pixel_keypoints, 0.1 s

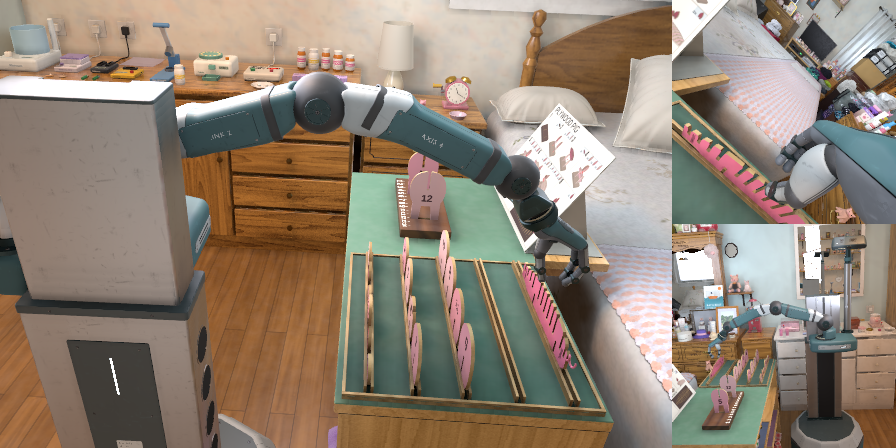R 416 100 1036, -3 87 48, 100 5 -3, 25, tips 15 27 125, 21 67 125, 4 67 125. Base. Camera 706, 3 -87 -49

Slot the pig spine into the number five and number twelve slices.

R725520518698598517724600517t500500500i501500501m500500500 B500500500
